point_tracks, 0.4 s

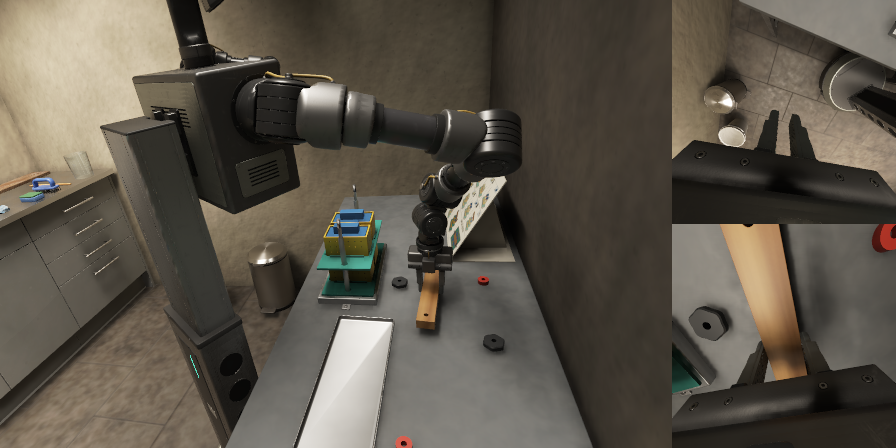R 260 173 1050, 13 89 44, 94 2 -33, 43. L -206 -313 1528, 13 89 44, -11 45 -88, 16. Base. Camera 1486, -13 -89 -44
0: (429.0, 248.8, 0.997)
1: (418.3, 285.6, 1.060)
2: (442.1, 287.4, 1.039)
10: (277.5, 113.7, 1.476)
11: (282.2, 145.5, 1.512)
12: (284.3, 143.0, 1.544)
base: (0.000, 0.000, 0.000)

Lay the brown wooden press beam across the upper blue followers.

0: (412.7, 213.5, 0.992)
1: (404.5, 252.8, 1.054)
2: (424.1, 253.7, 1.037)
10: (277.3, 113.7, 1.476)
11: (282.1, 145.5, 1.512)
12: (284.2, 143.1, 1.544)
